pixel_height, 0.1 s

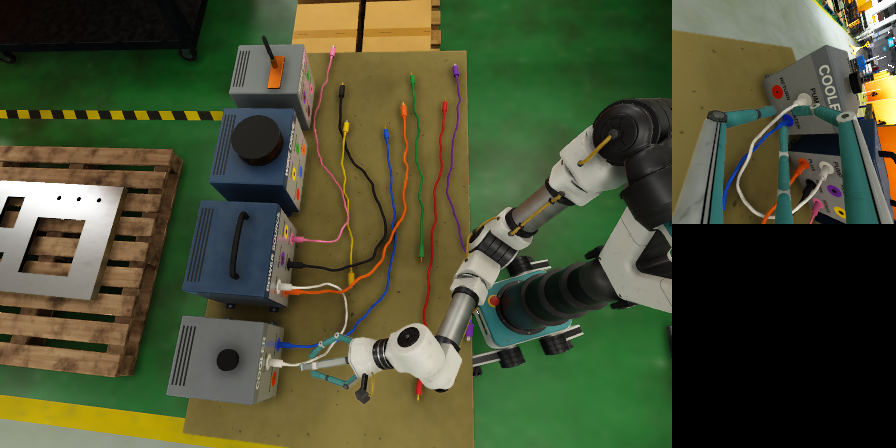R -174 952 -26, -82 56 -12, -41 -44 80, 31, tips 0 -22 200, 19 11 199, -19 11 199. Base. Camera 1089, -11 94 32, 99 12 0

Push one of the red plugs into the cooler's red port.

R332365125500475497501t500499500i500500500m500500500 B500500500
